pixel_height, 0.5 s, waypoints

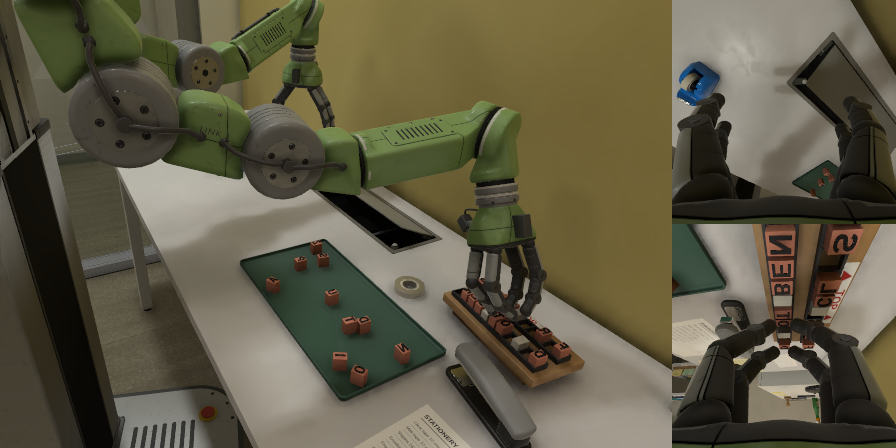R 277 417 541, 19 89 -42, 91 0 41, 14, tips 18 -15 146, 18 15 147, -18 12 147, -18 -13 146. L -67 342 1150, 0 100 0, 95 0 -31, 126, tips 18 74 147, 18 -74 147, -18 -74 147, -18 74 147. Base. Camera 504, 3 48 88, 100 -6 0

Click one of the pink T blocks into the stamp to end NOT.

R508305086500500500486t500508500i500491500m500493500r500508500
